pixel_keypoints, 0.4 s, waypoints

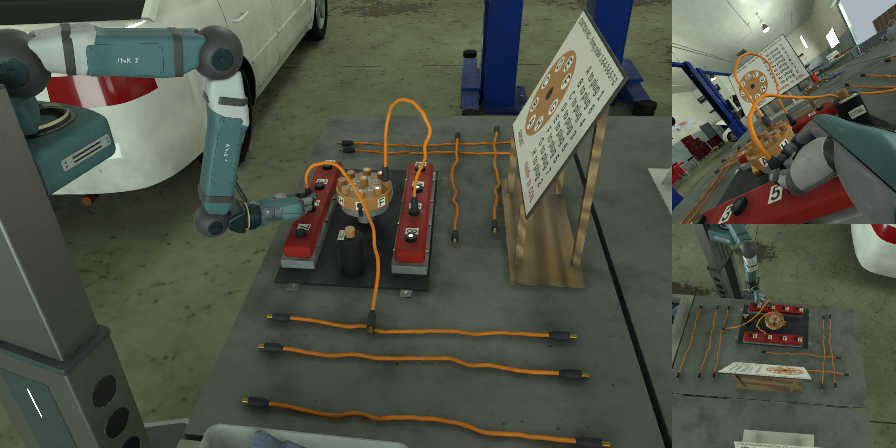R -65 -65 1404, 50 -30 81, 87 17 -47, 3, tips 14 34 124, 16 58 125, 7 45 63. Base. Camera 1660, -7 -83 -55

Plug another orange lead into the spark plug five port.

R443479498469456497474458500t503531486i506469483m500500500 B499500500
